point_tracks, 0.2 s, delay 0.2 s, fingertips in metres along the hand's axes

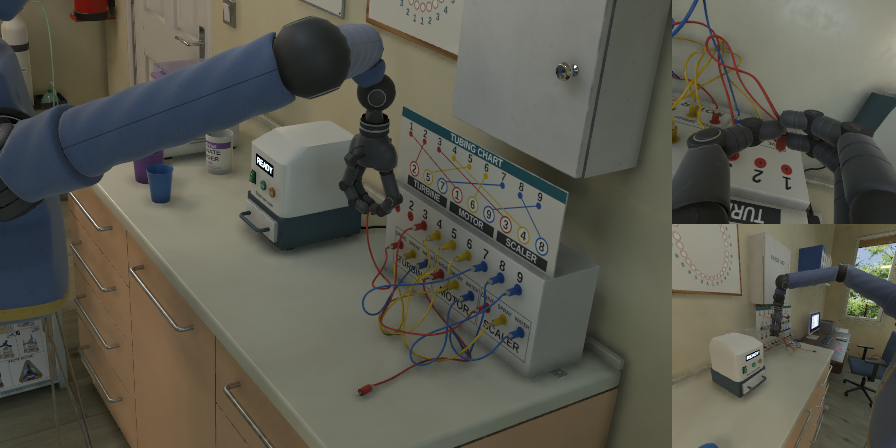R 72 -27 1941, -3 88 47, -73 -34 60, 0, tips 0 -13 159, 15 5 158, -15 12 159. Base. Camera 1909, 5 -90 -44
0: (371.9, 157.8, 1.885)
1: (372.9, 211.7, 1.935)
2: (365.7, 208.6, 1.947)
3 thumb: (0.000, -0.013, 0.159)
4 index: (0.015, 0.005, 0.158)
5 middle: (-0.015, 0.012, 0.159)
base: (0.000, 0.000, 0.000)

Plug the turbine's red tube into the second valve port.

0: (387.6, 165.0, 1.903)
1: (388.1, 218.8, 1.950)
2: (382.5, 215.2, 1.965)
3 thumb: (0.000, 0.000, 0.149)
4 index: (0.015, -0.001, 0.154)
5 middle: (-0.015, 0.000, 0.154)
